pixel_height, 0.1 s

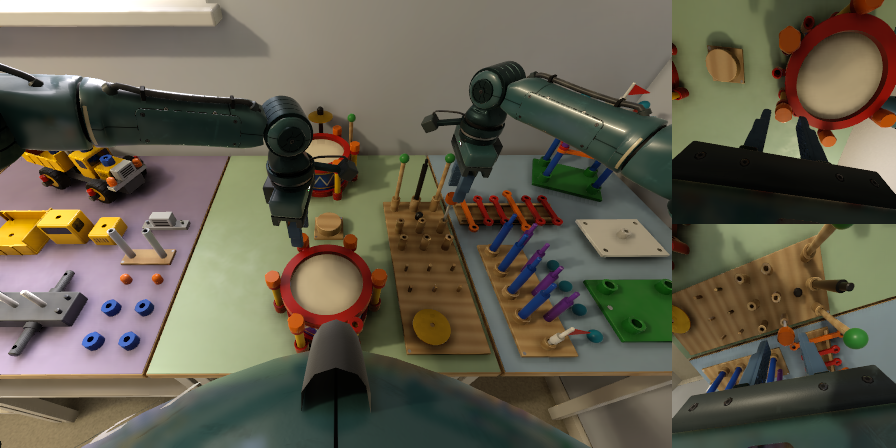R 249 409 467, 0 100 0, 8 0 100, 40. L -66 412 354, 0 100 1, -13 1 -99, 36. Base. Head 0 48. Camera 547, 0 74 67, 100 0 0

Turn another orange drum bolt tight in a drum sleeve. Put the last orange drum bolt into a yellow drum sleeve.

R455189131499500500500 L299231130500494500500
